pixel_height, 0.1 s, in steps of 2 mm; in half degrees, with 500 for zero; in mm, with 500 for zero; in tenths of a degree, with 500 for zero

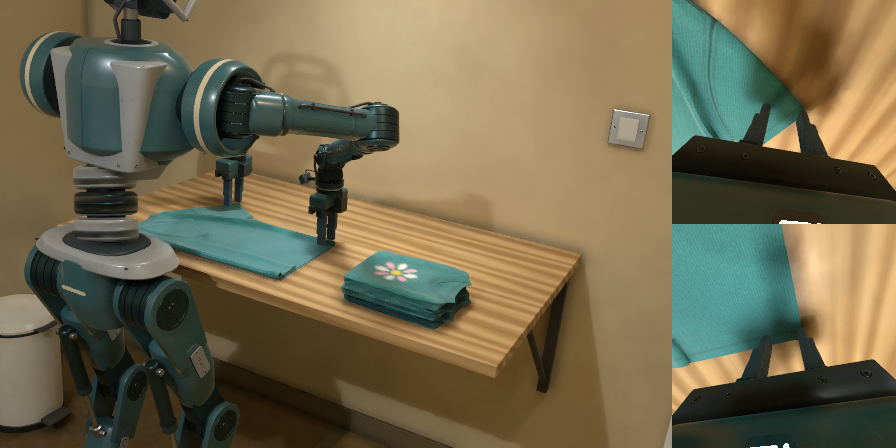R 26 716 1826, 1 100 0, 50 0 87, 37. L -236 716 2071, -1 100 0, 48 0 88, 37. Base. Camera 1544, 2 35 94, 100 -7 0

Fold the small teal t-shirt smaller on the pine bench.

R325238412500500500500 L232200412500500500500 B500500500
